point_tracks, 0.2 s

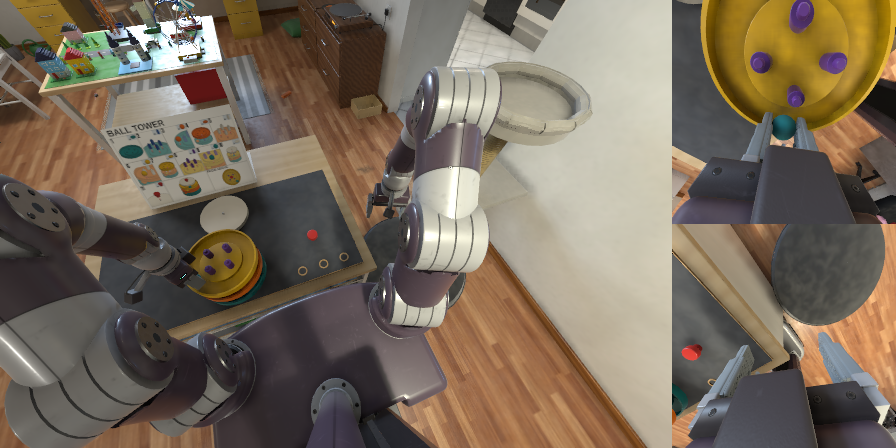R 158 -34 772, 0 51 86, 100 6 -3, 94. L -389 152 655, 1 51 86, 82 49 -30, 32. Base. Camera 1570, 0 -51 -86
0: (391.5, 189.2, 0.669)
1: (366.2, 211.6, 0.774)
2: (401.7, 213.6, 0.770)
10: (166.1, 262.1, 0.552)
11: (199.3, 283.8, 0.647)
12: (187.1, 273.1, 0.663)
base: (0.000, 0.000, 0.000)

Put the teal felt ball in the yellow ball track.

0: (391.4, 189.2, 0.669)
1: (366.2, 211.5, 0.774)
2: (401.6, 213.6, 0.770)
10: (169.9, 264.5, 0.565)
11: (201.2, 284.8, 0.661)
12: (190.3, 275.3, 0.675)
